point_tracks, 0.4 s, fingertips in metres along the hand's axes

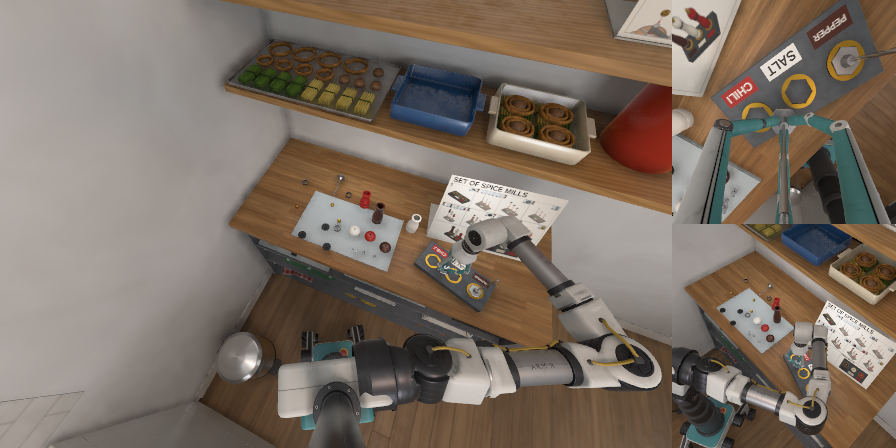R 432 171 956, 0 49 87, -26 84 -47, 11, tips 0 -13 199, 10 6 199, -10 6 199. Base. Camera 1011, -1 -49 -87
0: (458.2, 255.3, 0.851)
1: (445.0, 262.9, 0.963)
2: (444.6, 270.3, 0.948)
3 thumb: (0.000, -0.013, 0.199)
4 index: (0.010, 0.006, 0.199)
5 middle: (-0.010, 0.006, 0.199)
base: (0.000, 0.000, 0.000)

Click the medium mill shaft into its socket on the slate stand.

0: (472.0, 260.0, 0.849)
1: (457.0, 268.4, 0.958)
2: (457.4, 273.3, 0.949)
3 thumb: (0.000, 0.002, 0.194)
4 index: (-0.010, -0.006, 0.189)
5 middle: (0.011, -0.007, 0.189)
